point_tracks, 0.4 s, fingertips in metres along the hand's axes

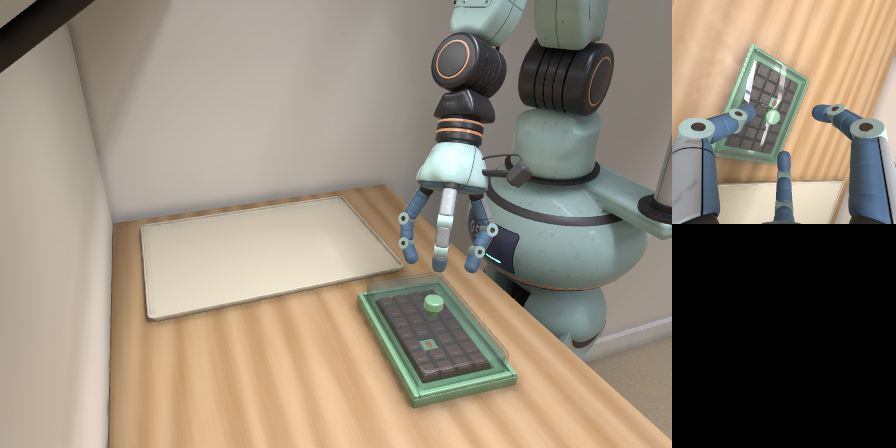R 138 45 659, -14 99 1, -95 -13 -28, 73, tips 0 -45 147, 38 22 147, -39 22 147. Base. Camera 484, 2 -88 -48
0: (453.3, 166.7, 0.658)
1: (471.2, 261.5, 0.672)
2: (407.9, 253.3, 0.646)
3 thumb: (0.000, -0.045, 0.147)
4 index: (0.038, 0.022, 0.147)
5 middle: (-0.039, 0.022, 0.147)
base: (0.000, 0.000, 0.000)

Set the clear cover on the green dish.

0: (471.1, 125.0, 0.664)
1: (488.4, 220.0, 0.678)
2: (425.7, 209.9, 0.652)
4 index: (0.039, 0.023, 0.147)
5 middle: (-0.039, 0.023, 0.147)
